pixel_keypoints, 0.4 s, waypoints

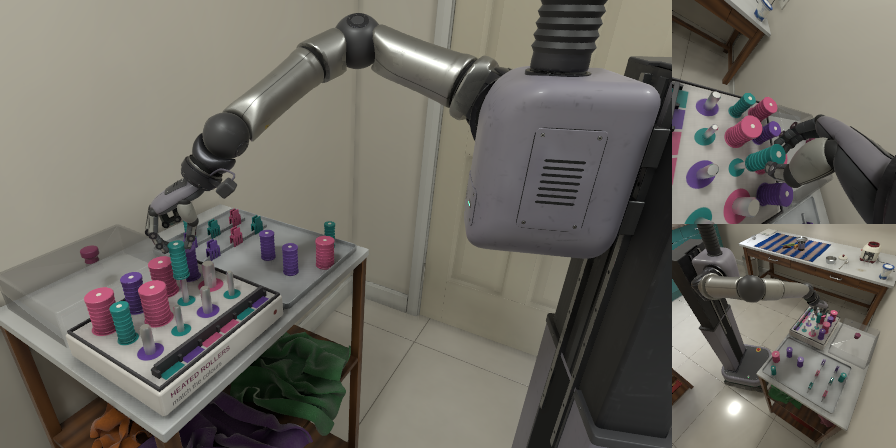R -265 34 720, -2 89 45, -98 7 -18, 20, tips 12 23 104, 20 56 105, 6 55 105, -8 36 47. Base. Camera 521, 1 -89 -45

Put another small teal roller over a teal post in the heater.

R331443511350541508334543512t501514496i499492498m500494497r500500500 B500500500
